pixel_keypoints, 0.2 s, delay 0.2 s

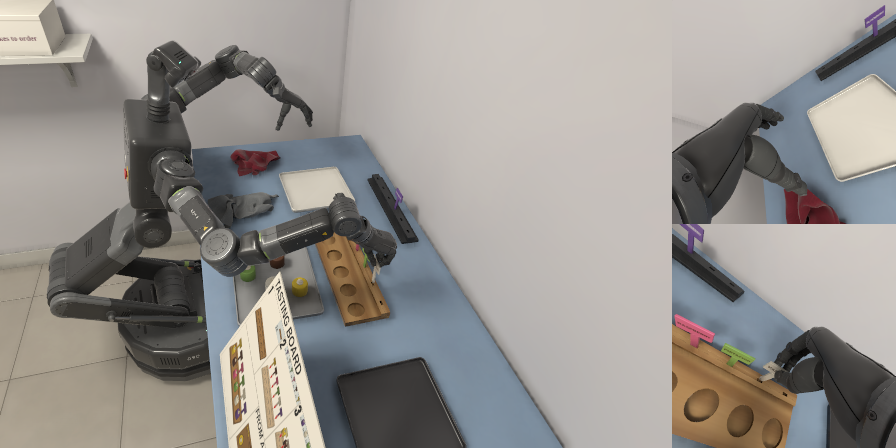R 110 101 1169, -3 74 67, 96 -16 23, 0, tips 14 40 124, 24 53 125, 5 53 126, -10 42 56, -22 42 51. L -148 -349 1526, -7 75 66, -91 21 -35, 96, tips 15 12 123, 21 -106 124, 4 -106 125, -13 -107 122, -28 -104 102. Base. Camera 1770, 7 -75 -66

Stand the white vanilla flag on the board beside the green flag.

R544510506536559506543557506t503520491i498491496m500490495r500500500l500500500 L458303500442355500473348500 B500500500
